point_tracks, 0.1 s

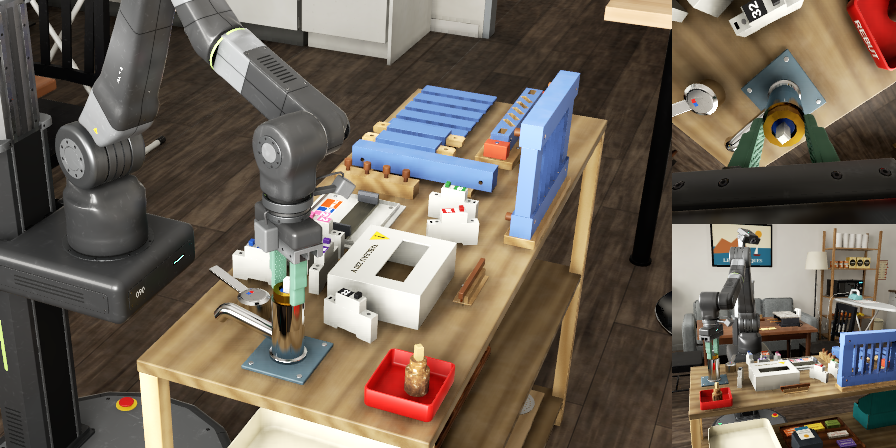R -68 91 1536, -2 88 47, 54 41 -73, 41. Base. Camera 1773, 2 -88 -47
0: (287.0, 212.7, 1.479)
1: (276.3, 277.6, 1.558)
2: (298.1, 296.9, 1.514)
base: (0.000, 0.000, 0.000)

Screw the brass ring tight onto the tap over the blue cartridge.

0: (286.8, 212.6, 1.479)
1: (285.5, 277.6, 1.559)
2: (288.6, 296.4, 1.514)
